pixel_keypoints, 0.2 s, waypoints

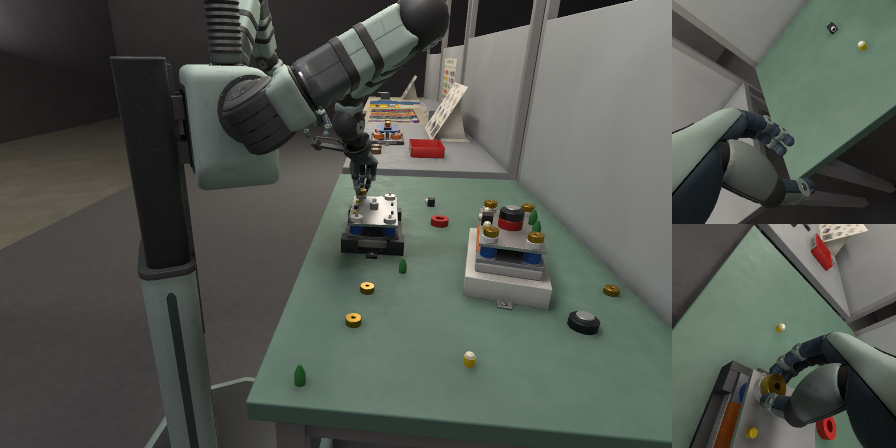R 62 -87 1056, 0 93 37, 48 -32 82, 18, tips 12 25 104, 20 54 105, 6 56 105, -9 37 47. L -64 -290 1362, 0 93 36, -100 1 -3, 37, tips 12 -15 105, 20 -64 105, 5 -64 105, -8 -34 55. Base. Camera 1248, 1 -93 -37

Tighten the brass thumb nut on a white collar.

R525376501521448508526446492t508527489i498485495m499484493r500499500 L479307500468365500489365500t500500500i501500501m500500500r500500499 B500500501
